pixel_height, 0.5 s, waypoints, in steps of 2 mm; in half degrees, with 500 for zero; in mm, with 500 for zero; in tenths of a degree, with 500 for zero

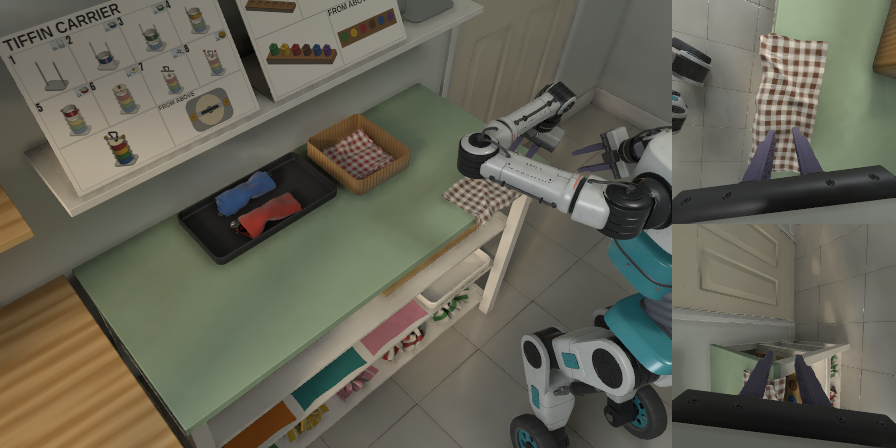R 713 1127 1279, -35 72 60, 36 69 -63, 40. L 499 1089 1227, -17 97 19, -84 -24 49, 31. Base. Camera 1942, 0 74 67, 100 0 0

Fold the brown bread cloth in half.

R571168401534491524500 L513149425498437487499 B500500500
